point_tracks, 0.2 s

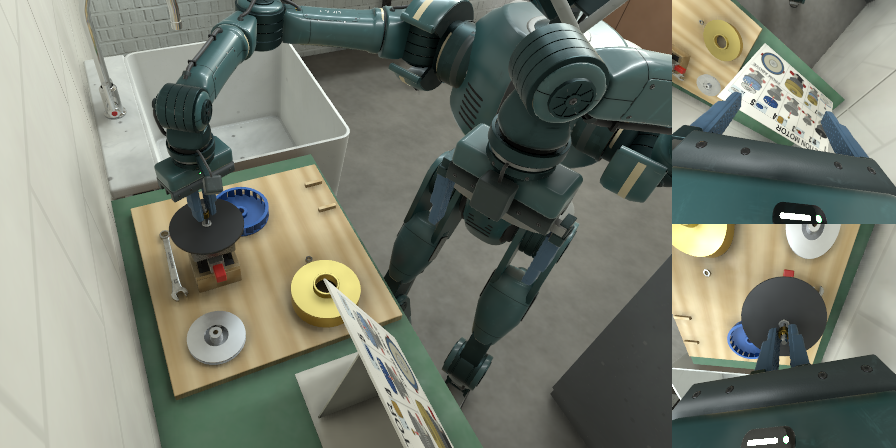R -223 -24 870, -6 66 75, -73 49 -48, 14. L 162 18 566, -6 66 75, 75 53 -40, 110. Base. Camera 839, 6 -66 -75
0: (192.4, 155.3, 0.780)
1: (211.3, 204.3, 0.878)
2: (194.4, 213.8, 0.862)
10: (518.8, 157.1, 0.476)
11: (536.0, 273.3, 0.540)
12: (433.9, 208.8, 0.593)
base: (0.000, 0.000, 0.000)

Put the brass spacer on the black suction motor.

0: (192.9, 157.8, 0.785)
1: (208.3, 208.2, 0.880)
2: (198.3, 213.8, 0.870)
10: (518.8, 157.0, 0.476)
11: (536.0, 273.2, 0.540)
12: (433.9, 208.7, 0.593)
